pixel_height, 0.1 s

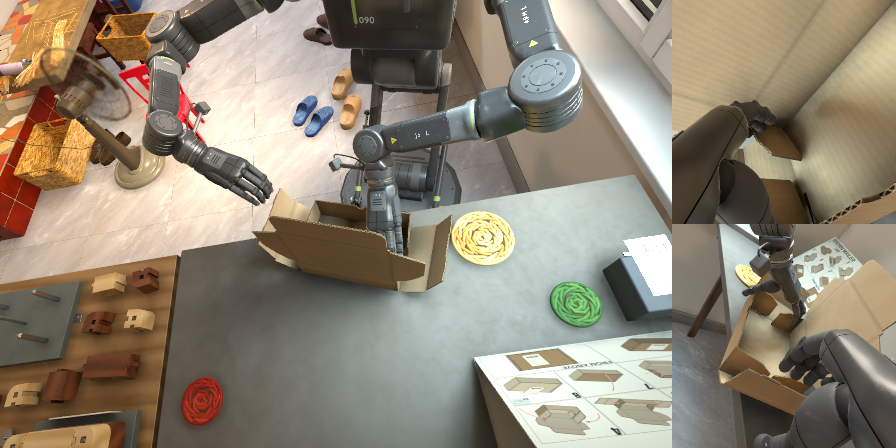R -308 651 462, 24 97 -10, 88 -26 -39, 65, tips 15 7 124, 21 87 125, 4 87 125, -12 88 122, -28 89 109. L -4 747 358, 29 95 -13, 25 6 97, 96, tips 13 25 115, 21 -118 116, 4 -119 117, -15 -122 113, -29 -113 96. Base. Camera 802, -15 87 47, 98 17 0

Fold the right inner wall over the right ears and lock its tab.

R247190145499489498501t500500500i500500500m500500500r500500500l501500500 L390236048504500500499t502499500i500500500m500500500r502508504l500501501 B500500500
